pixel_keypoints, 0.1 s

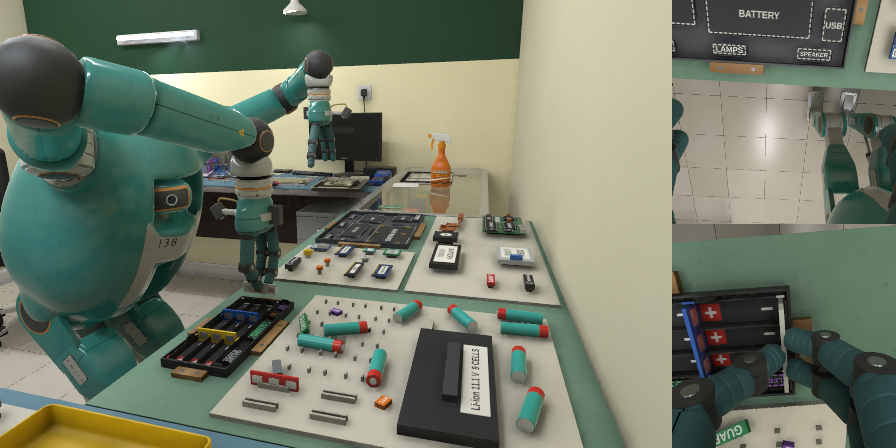R -129 96 796, 2 97 26, 31 -25 92, 0, tips 0 -8 145, 12 7 146, -12 8 146. L -40 -171 1231, 2 97 24, -29 23 -93, 126, tips 0 75 145, 12 -74 147, -12 -74 147. Base. Camera 327, -2 -97 -24

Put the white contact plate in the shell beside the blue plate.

R420490504421595503426588503t500512494i500491496m500491496 L483331500
